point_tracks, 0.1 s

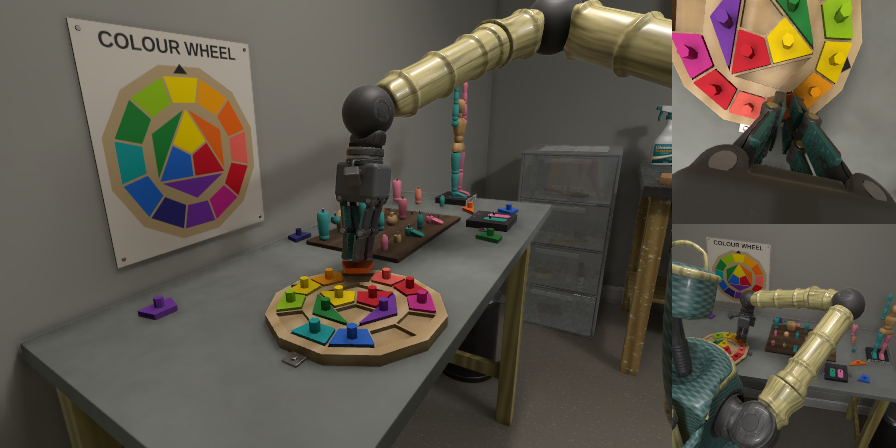R 38 44 681, -7 99 12, -82 -13 56, 8. Base. Camera 297, -4 -96 -27
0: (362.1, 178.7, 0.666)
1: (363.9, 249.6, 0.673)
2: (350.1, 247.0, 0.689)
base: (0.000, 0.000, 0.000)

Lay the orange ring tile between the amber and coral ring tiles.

0: (362.2, 179.8, 0.667)
1: (361.9, 250.3, 0.676)
2: (352.1, 248.4, 0.688)
